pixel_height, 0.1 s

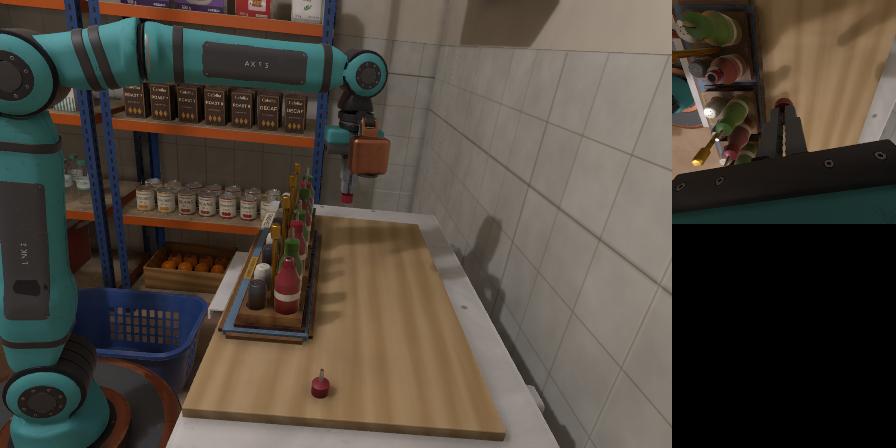R 52 275 840, 1 100 0, 98 -1 22, 5. Camera 472, 4 39 92, 100 -9 0

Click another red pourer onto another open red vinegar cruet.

R316179197500500501495
